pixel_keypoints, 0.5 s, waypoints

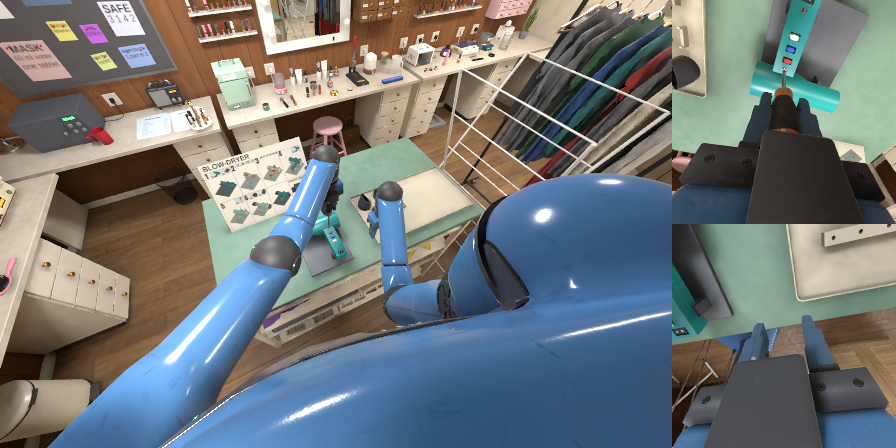R 163 31 868, 0 56 83, 91 -35 23, 42. L -28 -57 809, 0 56 83, -85 44 -30, 30. Base. Camera 860, 0 -56 -83

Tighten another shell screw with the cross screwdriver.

R546483500534515500548506500 L489441501488476509494476492 B500500500
